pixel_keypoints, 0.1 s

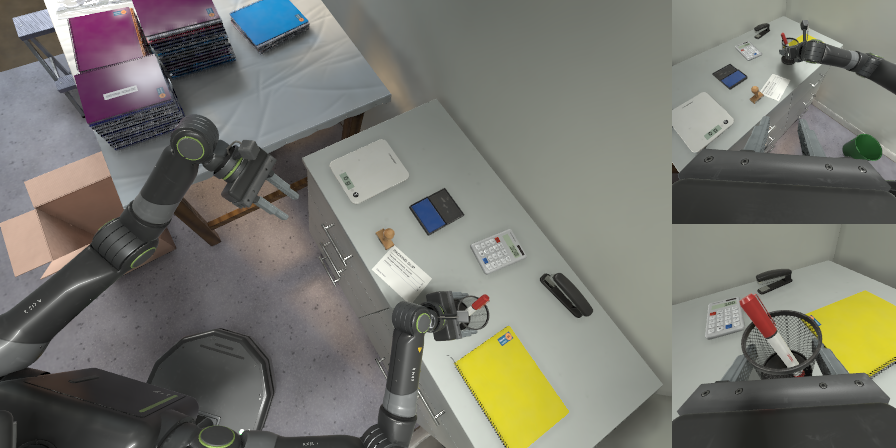R 340 232 797, 83 10 55, 10 94 -33, 79. L -102 -40 643, 67 51 54, -39 86 -33, 41. Camera 887, 7 -33 -94

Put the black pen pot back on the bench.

R605639522633614510639666515 L402418500444488500457452500
